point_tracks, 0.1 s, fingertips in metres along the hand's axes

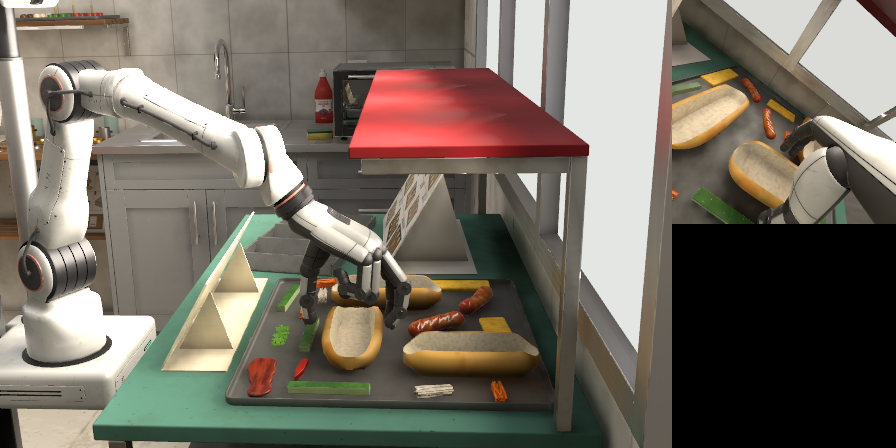R 23 142 1254, 2 96 27, 100 0 -7, 106, tips 22 3 177, 33 130 178, 9 131 178, -14 57 94, -30 55 85. Base. Camera 540, -2 -96 -27
0: (348.2, 239.9, 1.222)
1: (309.7, 312.0, 1.259)
2: (389.3, 312.7, 1.250)
3 thumb: (0.022, 0.003, 0.177)
4 index: (0.033, 0.130, 0.178)
5 middle: (0.009, 0.131, 0.178)
6 ring: (-0.014, 0.057, 0.094)
7 little: (-0.030, 0.055, 0.085)
base: (0.000, 0.000, 0.000)

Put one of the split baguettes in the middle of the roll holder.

0: (348.3, 247.1, 1.226)
1: (309.8, 319.0, 1.262)
2: (389.4, 319.6, 1.253)
3 thumb: (0.022, 0.002, 0.177)
6 ring: (-0.015, 0.057, 0.094)
